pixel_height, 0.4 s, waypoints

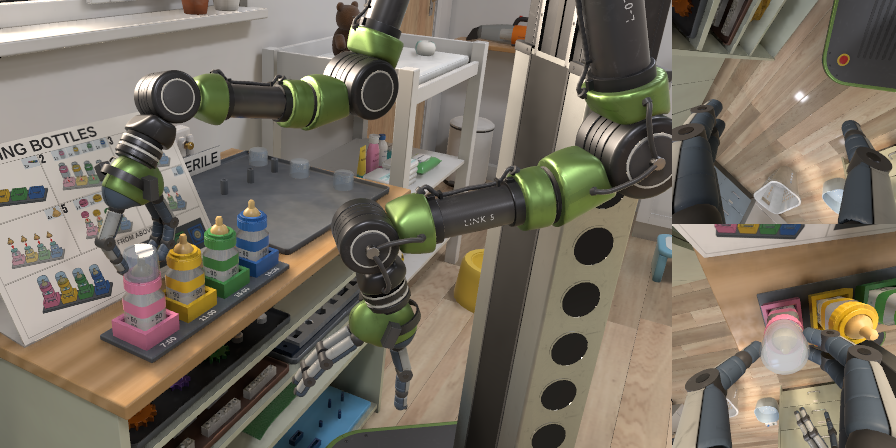R -267 449 847, 0 100 0, 58 0 82, 42, tips 0 -31 145, 12 28 146, -12 29 146. L 50 569 711, -30 95 -5, 94 30 16, 126, tips 0 75 145, 12 -74 147, -12 -74 147. Base. Camera 592, 2 41 91, 100 -5 0

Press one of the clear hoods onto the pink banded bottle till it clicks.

R138251151500501501510t500495500i500505500m500505500 L352389023 B500500500
